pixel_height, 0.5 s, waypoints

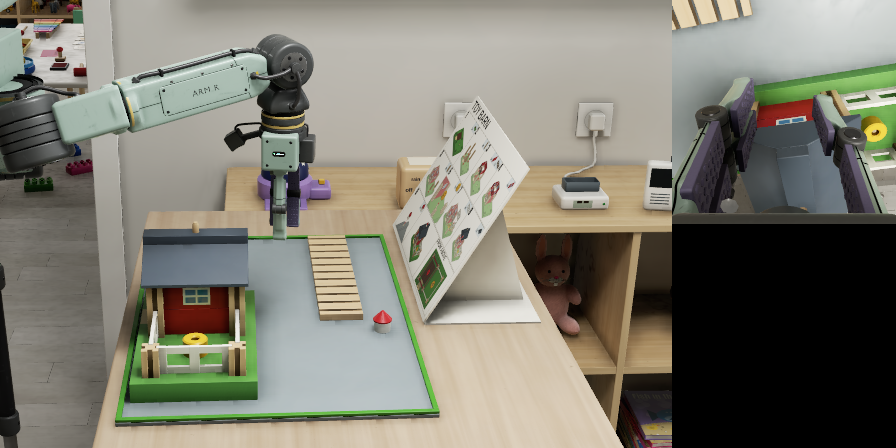R -70 623 1568, -1 100 1, -9 0 -100, 44. Base. Camera 815, 1 37 93, 100 -2 0

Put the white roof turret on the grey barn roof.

R375264118499522499500 B500500500
